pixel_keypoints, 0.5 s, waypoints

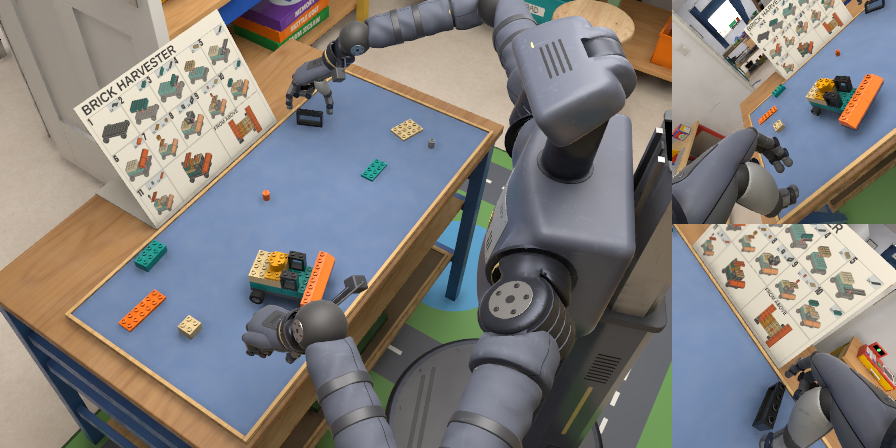R -64 -280 1629, 0 65 76, -98 -14 12, 56, tips 15 -2 124, 15 95 125, 6 44 74, -10 40 66, -21 39 60. L -90 205 1112, 1 65 76, 77 49 -42, 23, tips 15 -28 125, 23 -66 125, 6 -66 125, -10 -41 66, -21 -40 59. Base. Camera 1859, 0 -65 -76

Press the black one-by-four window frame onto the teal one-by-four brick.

R472271507487334507459329507t500500500i500500500m500500499r500500500l500500500 L439625500455698499434674501t500500500i500500500m500500500r500500500l500500499 B500500500
